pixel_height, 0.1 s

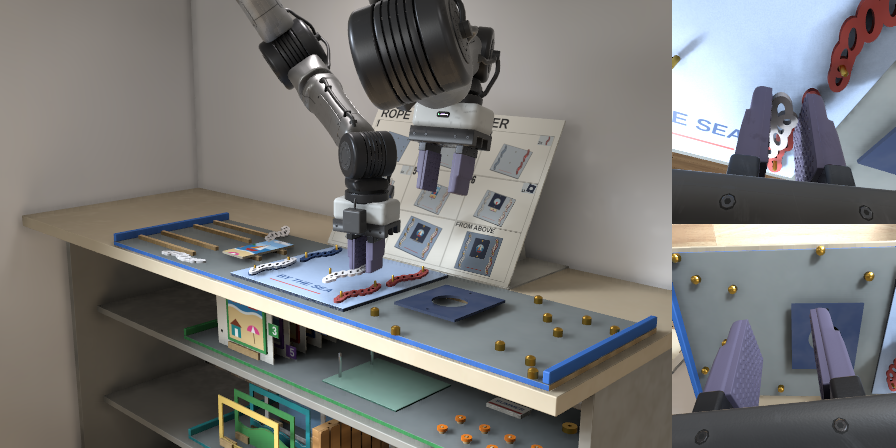R 140 197 1091, -15 97 -21, -80 0 60, 36. L 47 363 1301, -1 100 1, 85 1 -53, 19. Base. Camera 415, 0 22 97, 100 0 0

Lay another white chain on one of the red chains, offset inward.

R441183217500500500500 L370265047499503500481 B500500500
